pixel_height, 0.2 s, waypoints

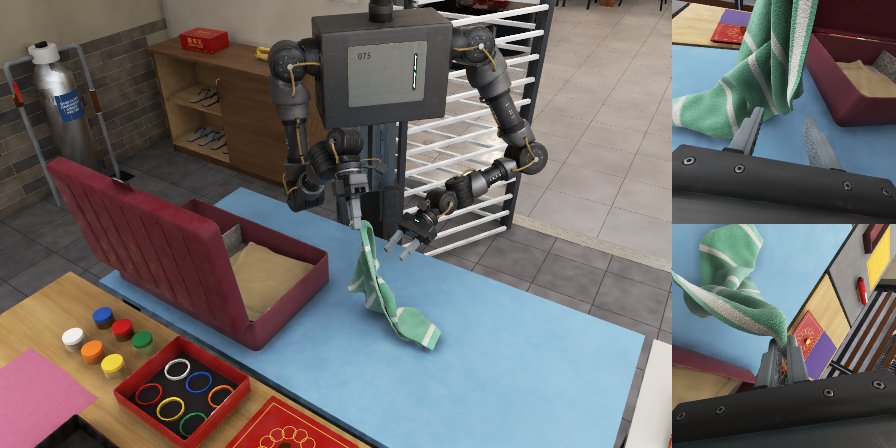R 27 778 1086, 11 79 -61, 35 -60 -72, 8. L 142 965 1207, -68 39 -62, -65 4 75, 49. Base. Camera 1104, -2 58 81, 100 3 0

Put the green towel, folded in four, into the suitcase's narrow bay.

R355224325501499501501 L393253136500500507500 B500500501
